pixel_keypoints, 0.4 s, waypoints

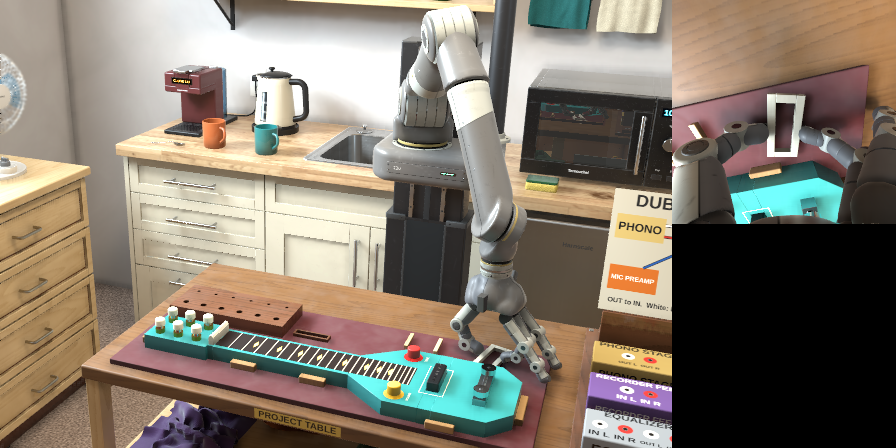R 304 259 1577, 2 95 32, 82 17 -54, 36, tips 0 -31 158, 30 117 164, 0 29 160, -30 117 163. Base. Camera 809, 2 -94 -35

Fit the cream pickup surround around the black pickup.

R657599496646679494664688498t500502500i500494504m500498500r500494504 B500500500
